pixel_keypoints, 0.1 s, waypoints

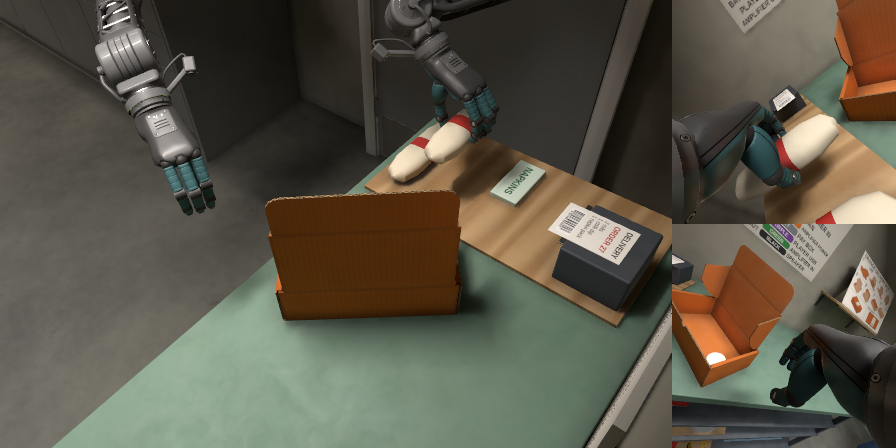R -205 -44 875, 20 81 55, 43 43 -79, 40, tips 15 19 124, 21 74 125, 4 74 125, -12 74 121. L 222 -166 1018, 23 76 62, -65 -36 67, 52, tips 15 -10 125, 21 -78 125, 4 -77 125, -13 -75 122. Base. Camera 1608, -8 -67 -74

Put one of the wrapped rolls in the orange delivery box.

R337349500359443502370468498t500500500i501500501m500501499r500501500 L615260484609348480635361489t500477497i500512498m500508498r500503499 B500500500
